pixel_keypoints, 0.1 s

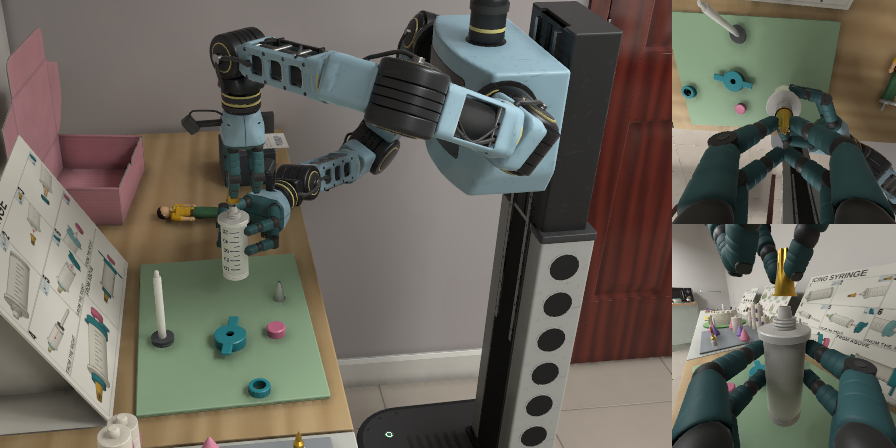R -164 20 1427, -42 44 -79, -90 -23 36, 36, tips 19 -25 130, 19 27 131, -19 26 131, -19 -25 131. L -147 -60 1380, -2 87 50, -22 -49 84, 8, tips 19 12 130, 19 -12 130, -19 -6 128, -19 6 128. Base. Camera 851, 2 -87 -50

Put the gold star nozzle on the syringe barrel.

R435470500411520502390512498t500530487i500456474m500456474r500544475 L407347504408445501409454506t500492497i500514494m500507497r500493497 B500500500
